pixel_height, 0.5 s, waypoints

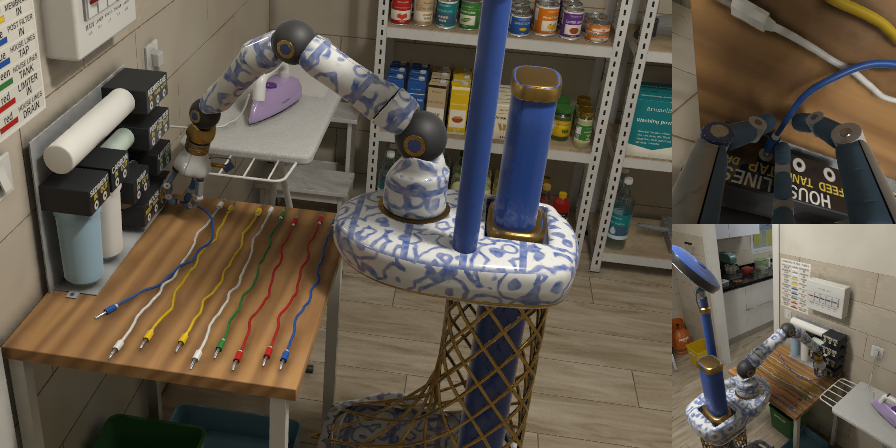R -336 1030 1972, -24 97 7, -29 -1 -96, 27, tips 0 -18 147, 15 9 147, -25 13 150. Base. Camera 1075, 2 48 88, 100 -4 0

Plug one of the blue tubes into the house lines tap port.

R186201042510487537493t500500500i500500500m509497497 B500500500
